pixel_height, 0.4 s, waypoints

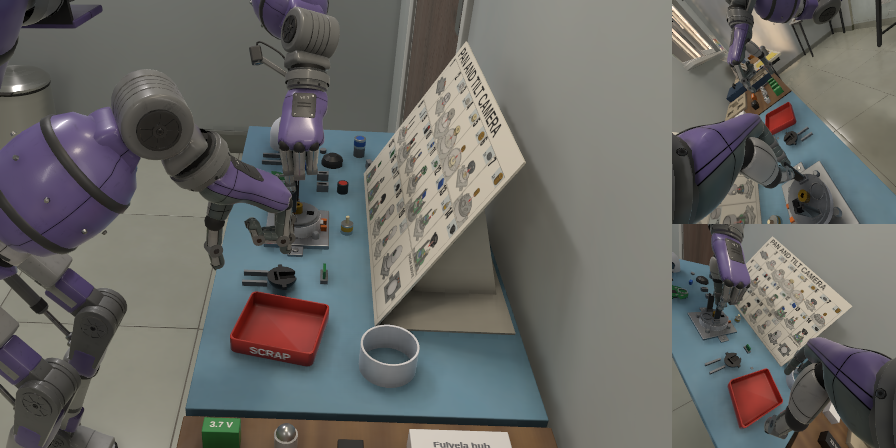R -71 480 663, 0 100 0, 91 1 42, 46, tips 15 5 124, 15 88 125, 7 44 74, -10 40 66. L -37 530 913, 0 100 0, 1 0 100, 0, tips 15 -39 125, 16 -54 126, 7 -45 65, -10 -42 57. Base. Camera 633, 3 55 83, 100 -6 0

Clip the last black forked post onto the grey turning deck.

R252250153t500500500i500500500m500500499r500500500 L291183101500499500500t501492498i501507498r500501501
